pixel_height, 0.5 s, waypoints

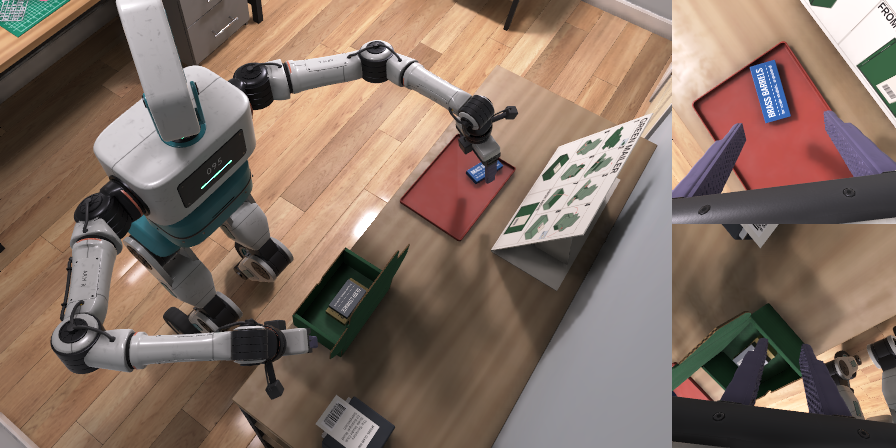R -48 1208 368, 32 90 29, -94 34 -2, 40. L 405 1242 872, 26 95 14, 44 1 -90, 98. Base. Camera 1348, 2 88 48, 100 -2 0

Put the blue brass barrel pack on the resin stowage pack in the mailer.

R301343139 L490155081500485499500
